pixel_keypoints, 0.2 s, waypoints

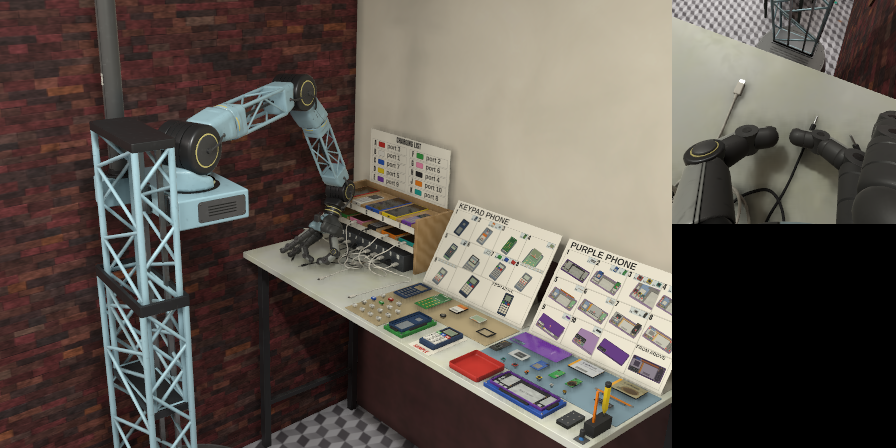R -75 135 2682, -33 92 -20, -85 -19 50, 12, tips 0 -19 158, 30 122 159, 0 17 160, -30 125 157. Camera 1063, 1 -94 -34

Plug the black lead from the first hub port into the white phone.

R487500501479549503473547501t500500500i500504496m500500501r500499501
